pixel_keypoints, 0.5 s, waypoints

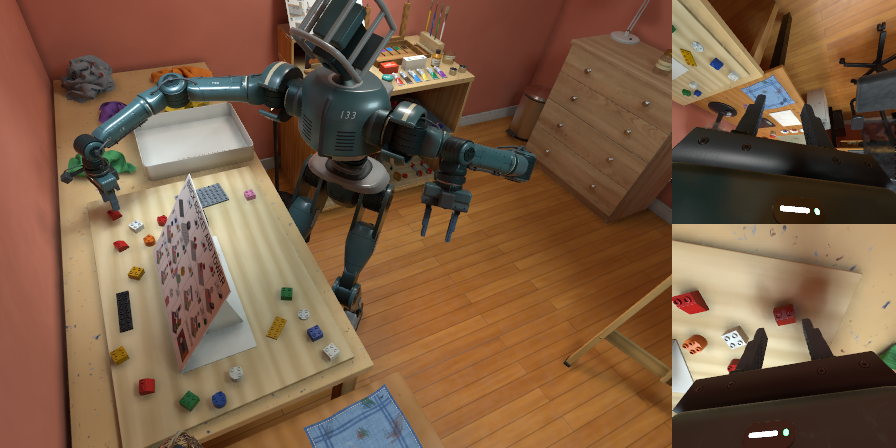R -711 -68 1358, -7 71 70, -74 -51 44, 50. L 249 25 1069, -18 94 30, 97 22 -12, 50. Base. Camera 1037, 7 -70 -71

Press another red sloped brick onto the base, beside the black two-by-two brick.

R263424502280477502269460502 L610444500
